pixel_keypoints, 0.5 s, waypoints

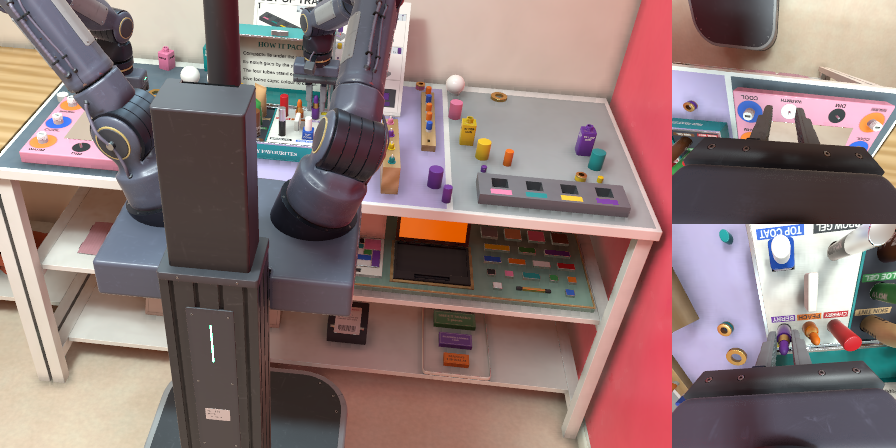R -51 -299 1849, -4 79 61, -99 -10 5, 20. L -467 -228 1622, -4 79 61, -100 -8 4, 32. Base. Camera 1749, 5 -79 -61

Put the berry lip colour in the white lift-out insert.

R480265504485331505472329504 L283271500 B500500500
